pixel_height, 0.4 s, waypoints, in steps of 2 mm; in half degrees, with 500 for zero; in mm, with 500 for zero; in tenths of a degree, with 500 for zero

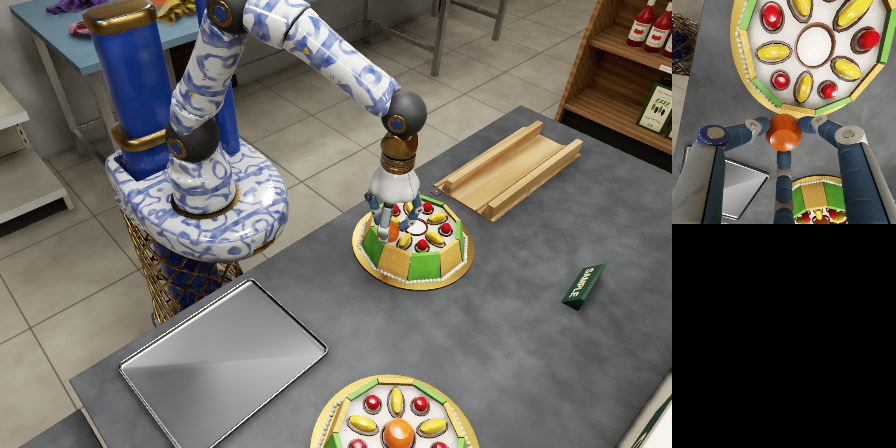R 110 698 728, -2 100 -1, 66 1 -75, 38, tips 0 -27 146, 23 13 147, -25 14 146. Base. Camera 1675, 1 69 73, 100 -1 0

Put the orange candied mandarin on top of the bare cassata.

R416208481501499499485t500504499i494496498m505497498 B500500499
